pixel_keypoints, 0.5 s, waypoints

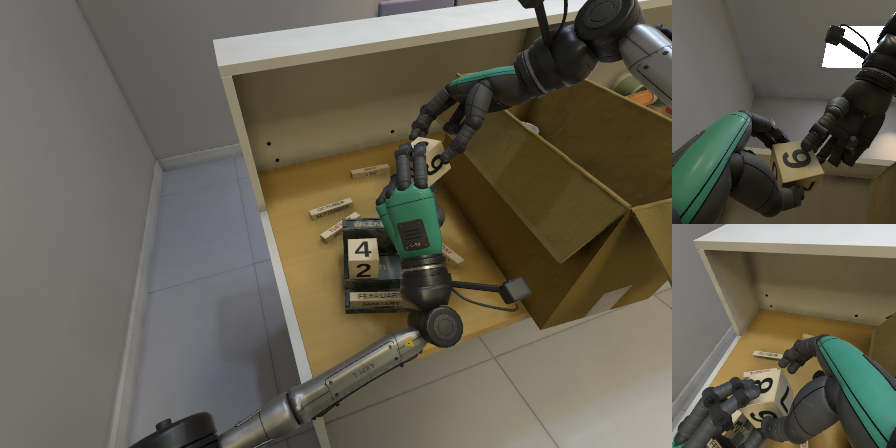R 146 -120 483, -52 78 36, -31 -56 76, 62, tips 15 9 124, 23 86 125, 7 86 125, -10 40 66, -21 39 60. L 128 -83 478, 20 -73 66, 49 66 57, 45, tips 15 -16 124, 24 -76 126, 6 -76 125, -11 -43 56, -22 -41 51. Base. Head 16 31. Camera 482, -5 -73 -68

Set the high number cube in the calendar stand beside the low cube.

R645283504603408518580382491t500508500i500490500m500490500r500500500l500500500 L582503499590434490579395508t501480496i499510499m500510498r500500500l500500500 B500500500
